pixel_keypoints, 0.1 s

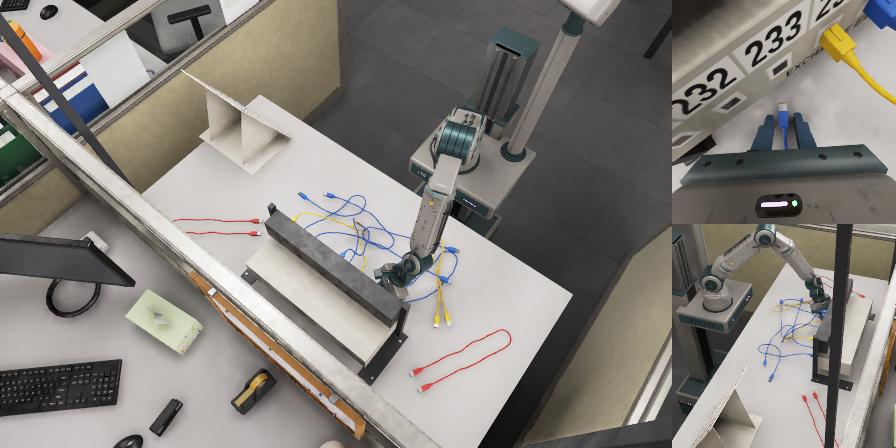R 129 232 1481, -46 56 69, -30 -83 47, 28. Base. Camera 1431, -4 -48 -88

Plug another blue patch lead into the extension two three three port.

R560580500540611504538603496 B500500500
